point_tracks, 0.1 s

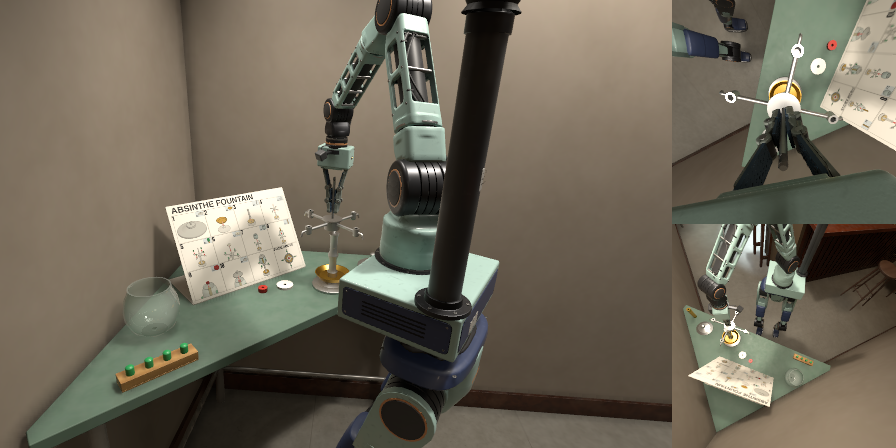R -9 -55 1214, -5 93 36, -96 -15 24, 7. Base. Camera 658, 5 -94 -35
0: (334.3, 166.0, 1.171)
1: (336.5, 205.5, 1.211)
2: (327.9, 204.2, 1.217)
base: (0.000, 0.000, 0.000)

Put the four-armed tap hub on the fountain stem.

0: (336.3, 165.1, 1.189)
1: (337.3, 203.9, 1.229)
2: (331.1, 203.0, 1.234)
